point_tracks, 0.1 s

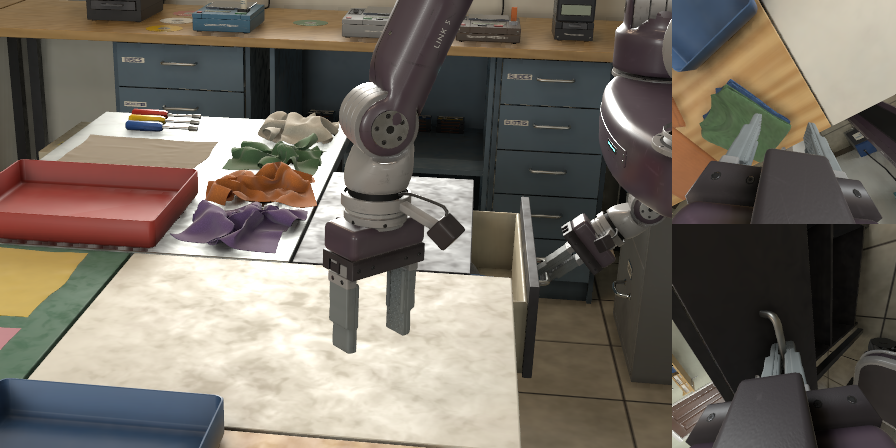R 381 91 1947, -77 56 31, 63 75 19, 9. L 37 109 1103, -2 94 35, 79 -20 58, 62. Base. Camera 1456, 2 -94 -34
0: (598.2, 235.8, 1.911)
1: (538.3, 266.5, 1.944)
2: (547.6, 278.1, 1.950)
10: (374.3, 219.6, 1.062)
11: (400.4, 318.1, 1.127)
12: (340.0, 338.4, 1.079)
base: (0.000, 0.000, 0.000)

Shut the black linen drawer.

0: (585.0, 235.2, 1.915)
1: (526.9, 267.8, 1.948)
2: (533.3, 275.9, 1.952)
10: (374.1, 219.3, 1.062)
11: (400.3, 317.8, 1.127)
12: (339.9, 338.1, 1.080)
